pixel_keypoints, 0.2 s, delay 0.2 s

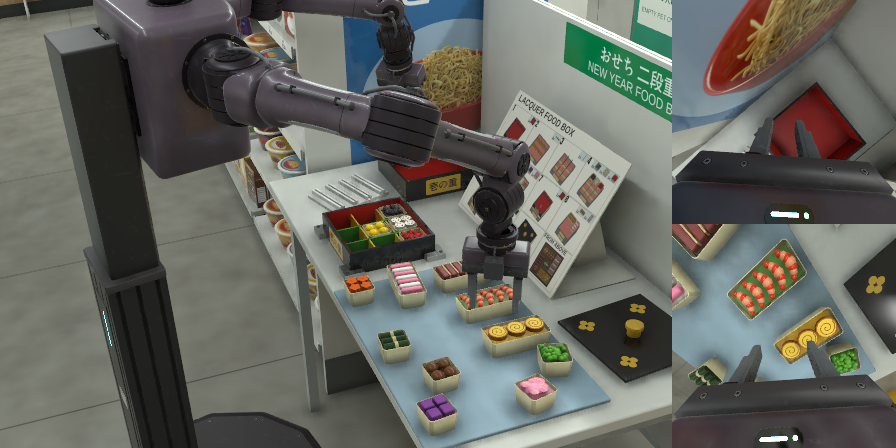R 280 139 1507, 6 86 50, 96 9 -26, 63. L 175 -294 2113, 20 67 72, 89 18 -42, 30. Base. Camera 980, -6 -87 -50

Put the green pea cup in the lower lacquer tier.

R704560459676647456726647465 L562265500 B500500500
